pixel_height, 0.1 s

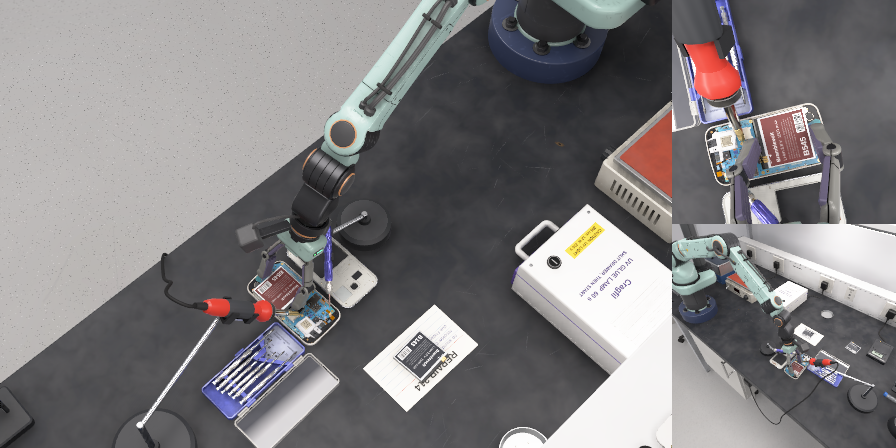R -74 1099 544, -30 92 -23, -72 -6 69, 49. Camera 1125, -1 87 50, 100 1 0

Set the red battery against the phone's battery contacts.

R282283026500500500513
